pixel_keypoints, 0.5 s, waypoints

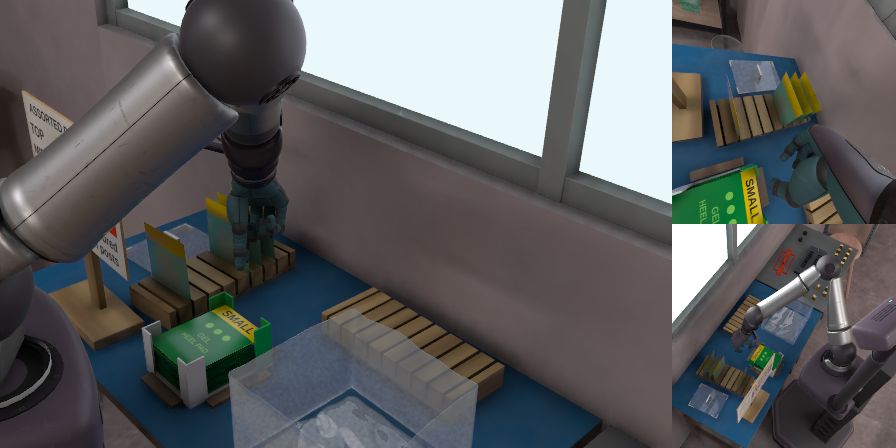R -131 46 1140, -8 98 18, 5 -18 98, 14, tips 15 26 124, 15 68 125, 6 43 74, -10 40 66, -21 39 60. Base. Camera 707, 1 -88 -48

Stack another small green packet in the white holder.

R399380522414506527402500525t500501500i499499500m500500500r500500499l500500500
